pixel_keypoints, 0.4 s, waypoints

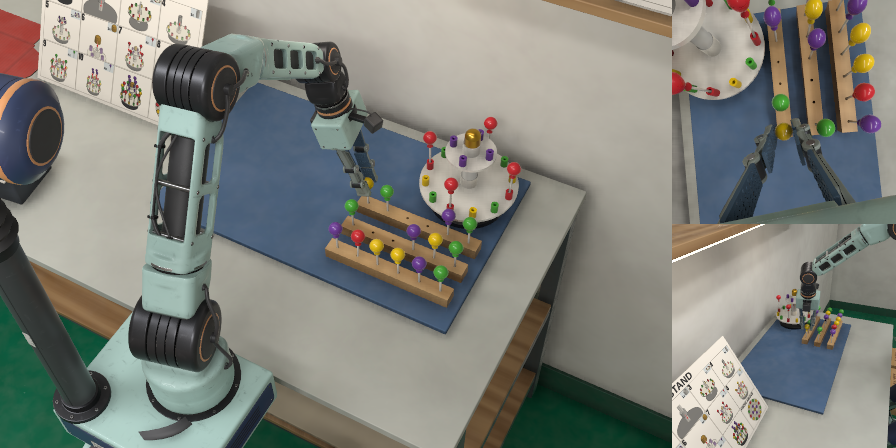R 54 -82 1738, 31 66 68, -35 75 -57, 25. Base. Camera 1421, -6 -62 -78

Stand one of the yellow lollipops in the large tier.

R509349489531408489524431491
